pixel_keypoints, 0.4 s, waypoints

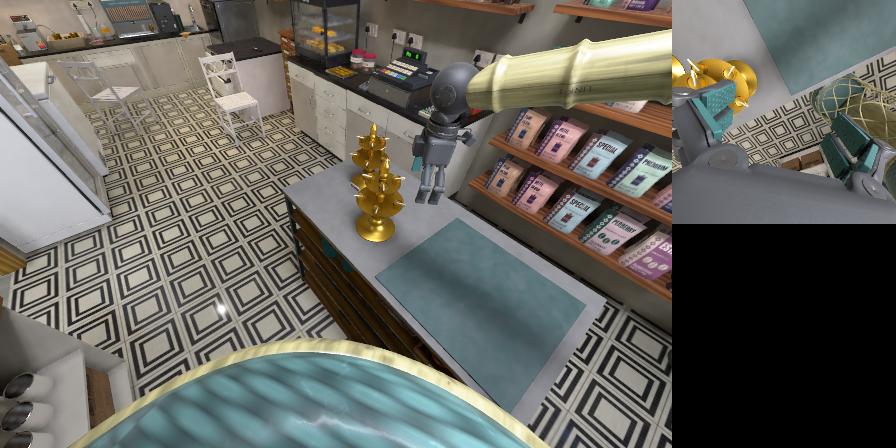R 222 -96 642, 0 67 75, -13 74 -66, 112. Base. Camera 1643, 0 -67 -74

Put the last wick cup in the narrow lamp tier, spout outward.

R600380502583420501588470500 B500500500
